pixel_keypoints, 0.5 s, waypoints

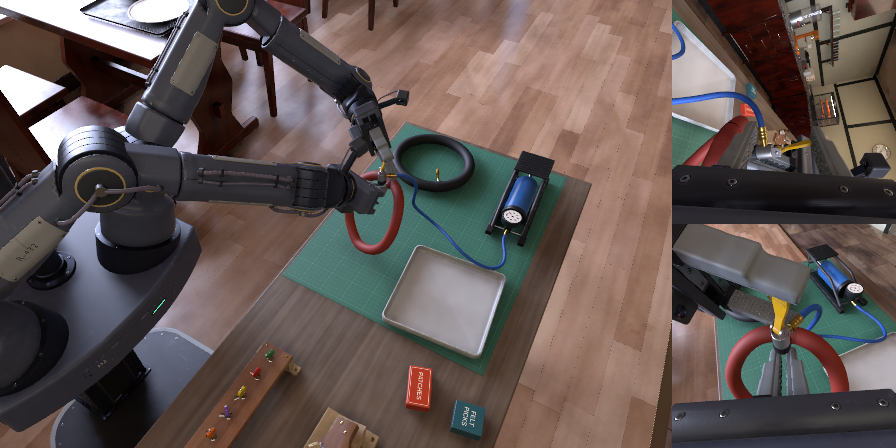R 85 -69 1009, 60 -4 80, 69 53 -49, 5. L 104 -114 973, 32 81 -50, -27 -43 -86, 58. Camera 875, -1 -67 -74

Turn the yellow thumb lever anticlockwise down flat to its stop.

R506445500536443499543450502 L538343500559396509556425497
